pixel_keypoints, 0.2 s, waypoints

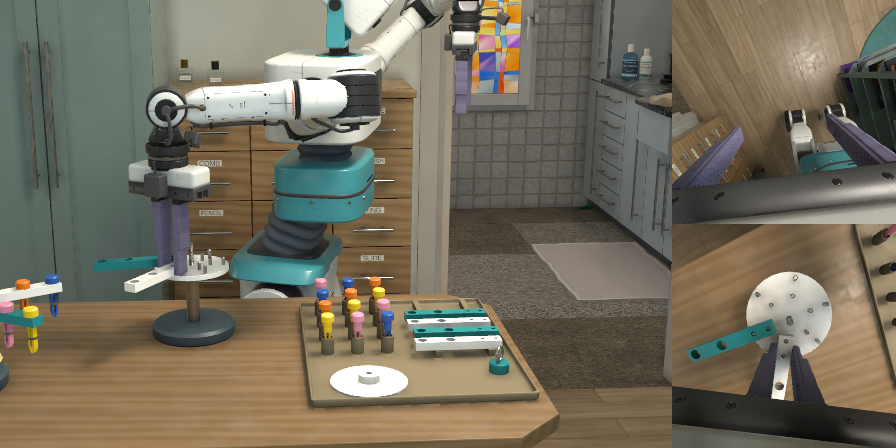R -266 67 1662, 0 97 26, 88 12 -46, 20. L 289 -272 2325, 0 97 25, -20 25 -95, 128. Base. Camera 620, 0 -97 -25

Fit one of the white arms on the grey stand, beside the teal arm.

R334453500323557502351564498 L627242500 B500500500
